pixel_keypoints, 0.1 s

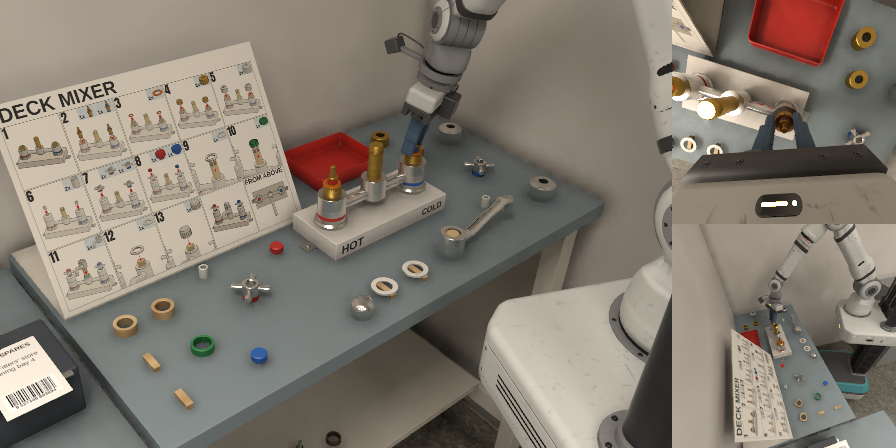R 129 -136 1285, -24 74 63, 46 -48 74, 26. Camera 725, 4 -82 -57

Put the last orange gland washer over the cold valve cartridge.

R598287500568390496582368504
